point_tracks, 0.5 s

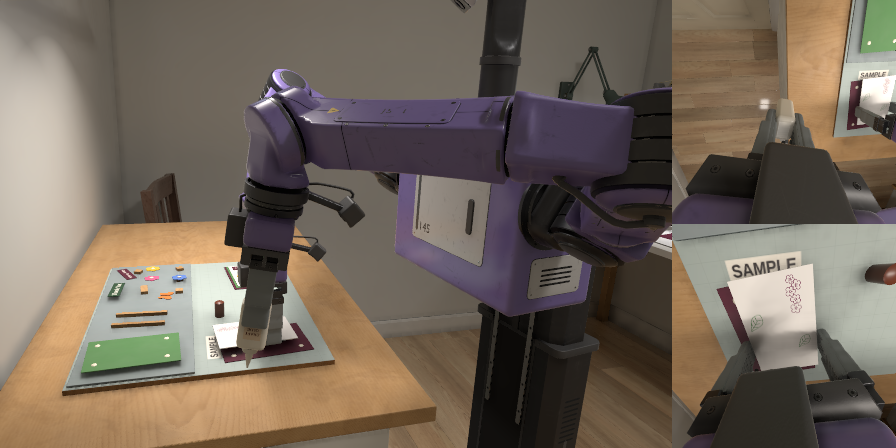R -121 174 882, -4 97 26, -35 -25 90, 86. L -91 100 588, -19 94 29, -6 -30 95, 23. Base. Camera 1268, 4 -97 -25
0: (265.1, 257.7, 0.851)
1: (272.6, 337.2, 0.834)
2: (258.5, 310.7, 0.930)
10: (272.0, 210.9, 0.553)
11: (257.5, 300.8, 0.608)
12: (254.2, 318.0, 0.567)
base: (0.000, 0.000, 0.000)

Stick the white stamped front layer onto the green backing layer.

0: (253.6, 237.1, 0.836)
1: (260.7, 317.3, 0.820)
2: (248.0, 293.1, 0.914)
10: (271.9, 210.9, 0.553)
11: (256.6, 305.2, 0.597)
12: (255.1, 313.2, 0.578)
